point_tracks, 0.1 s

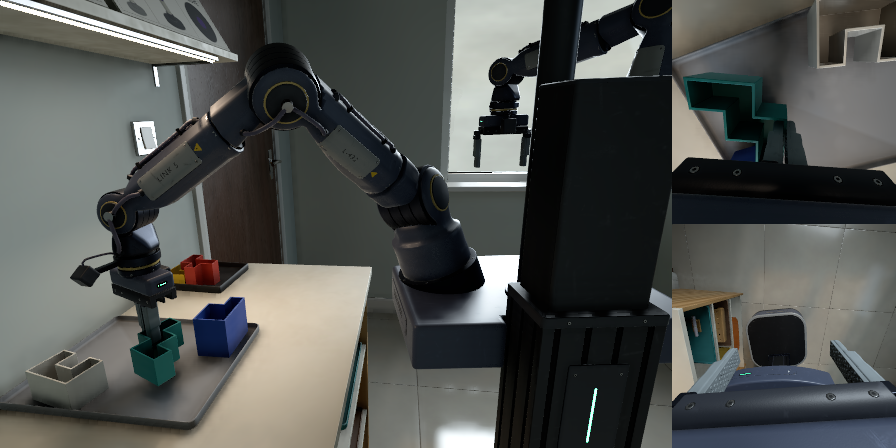R 436 -164 1032, 4 96 27, 100 -3 -2, 110. L -320 192 674, 3 96 27, -84 -12 52, 2. Base. Camera 431, -3 -96 -27
0: (502.6, 114.4, 1.000)
1: (474.4, 162.1, 1.033)
2: (523.7, 160.4, 1.031)
10: (139.2, 269.0, 0.642)
11: (146.9, 331.7, 0.680)
12: (154.5, 335.1, 0.668)
base: (0.000, 0.000, 0.000)

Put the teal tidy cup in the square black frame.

0: (502.7, 114.4, 1.000)
1: (474.5, 162.1, 1.033)
2: (523.7, 160.4, 1.031)
10: (134.9, 245.4, 0.631)
11: (143.4, 310.6, 0.668)
12: (150.4, 313.5, 0.657)
